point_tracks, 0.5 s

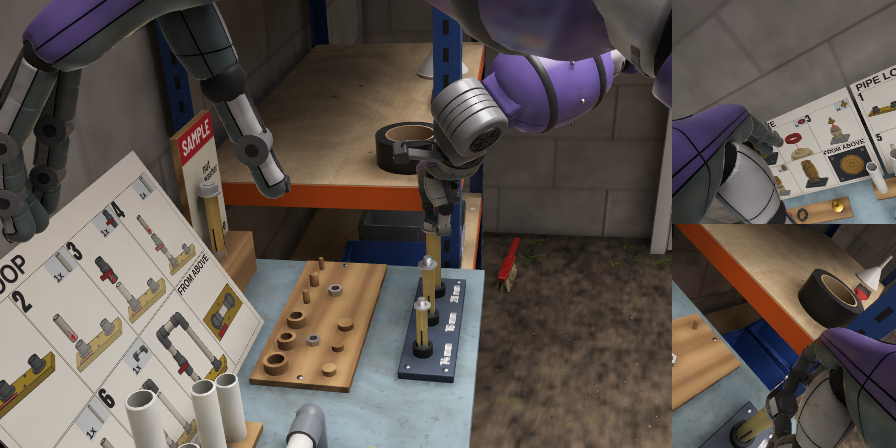R 138 5 1044, 6 89 46, -11 -45 89, 13, tips 16 27 107, 18 66 109, 7 45 64, -10 42 57. L -92 -19 378, 7 89 45, 99 -10 3, 96, tips 15 12 123, 21 -106 124, 4 -106 125, -13 -107 122. Base. Camera 597, -7 -89 -45
0: (434.2, 145.7, 0.989)
1: (437.0, 231.6, 1.029)
2: (431.5, 221.0, 1.058)
3: (0.016, 0.027, 0.107)
4: (0.018, 0.066, 0.109)
5: (0.007, 0.045, 0.064)
6: (-0.010, 0.042, 0.057)
10: (102.5, -66.8, 0.323)
11: (268.3, 174.7, 0.380)
12: (37.9, 197.5, 0.376)
13: (0.015, 0.012, 0.123)
14: (0.021, -0.106, 0.124)
15: (0.004, -0.106, 0.125)
16: (-0.013, -0.107, 0.122)
base: (0.000, 0.000, 0.000)

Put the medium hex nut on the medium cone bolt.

0: (434.1, 145.2, 0.989)
1: (437.6, 232.6, 1.025)
2: (430.7, 219.1, 1.062)
3: (0.016, 0.023, 0.106)
4: (0.017, 0.072, 0.107)
5: (0.007, 0.044, 0.072)
6: (-0.010, 0.040, 0.065)
